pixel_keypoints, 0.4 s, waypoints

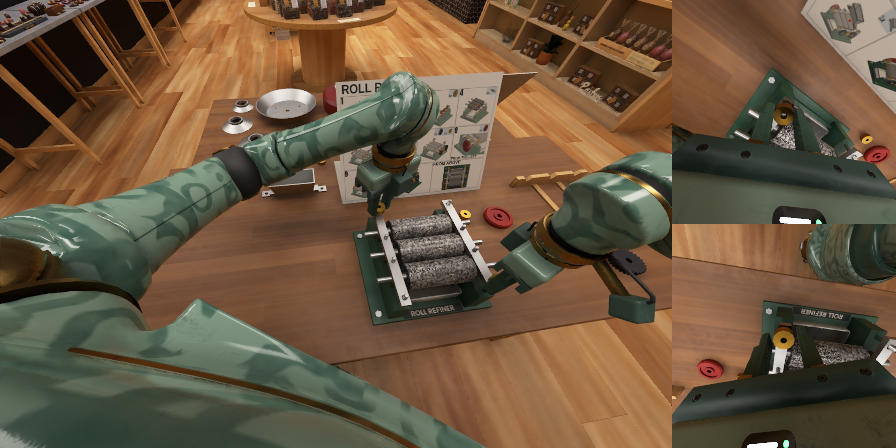R 284 98 387, 0 58 82, -87 40 -28, 35. L 93 -39 483, -1 58 82, 84 -44 32, 27. Base. Camera 1320, 0 -58 -82

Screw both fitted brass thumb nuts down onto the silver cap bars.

R716533505660561526665609479 L554405502544456521541487481
